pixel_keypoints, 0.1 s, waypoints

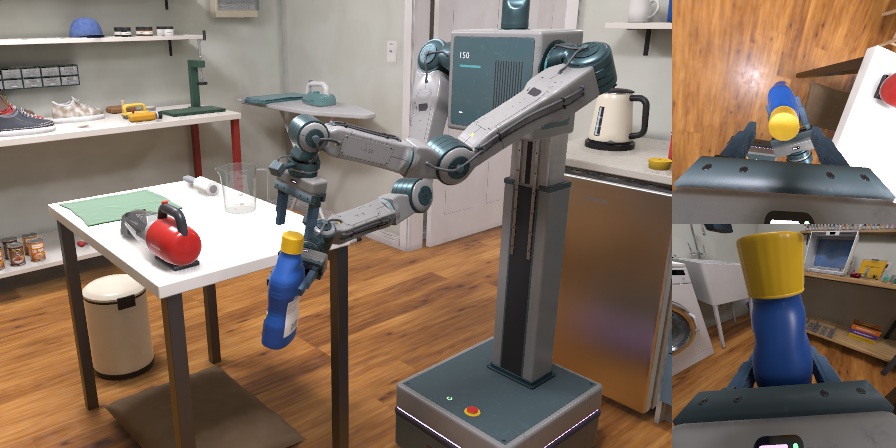R -113 138 1437, -35 52 -78, -93 -26 25, 66. L -91 4 1388, -16 92 35, -74 -35 58, 78. Camera 1389, -1 -95 -31

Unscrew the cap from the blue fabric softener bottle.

R470544500465594501435580499 L465441507447510498466524515
